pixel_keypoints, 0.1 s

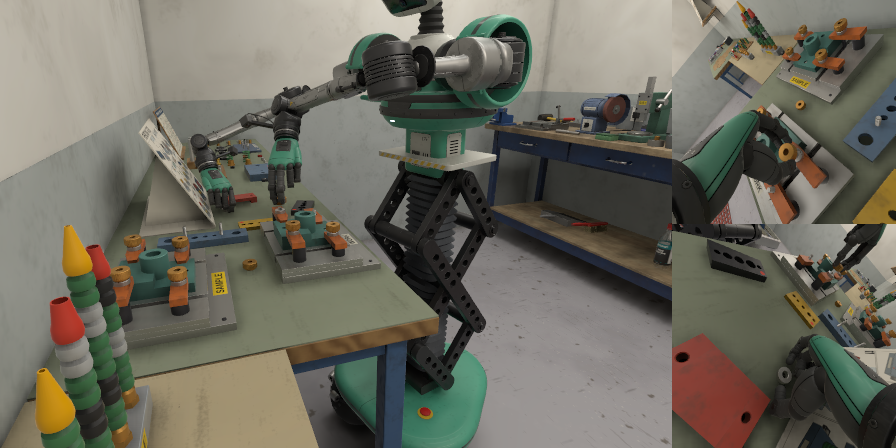R -341 -36 1270, 2 94 33, 64 24 -73, 21, tips 17 22 107, 17 73 107, 6 43 74, -10 40 66, -22 39 60. L -134 -66 987, 1 94 33, 1 -34 94, 23, tips 15 -29 124, 24 -66 125, 6 -66 125, -10 -43 56, -22 -41 51. Base. Camera 381, -1 -94 -33

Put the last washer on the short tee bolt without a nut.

R385425501388481498391484504t500503499i500497500m500500499r500500500l500500500 L441388503445460495443464510t501489497i498506498m500504499r500500500l501501501 B500500500
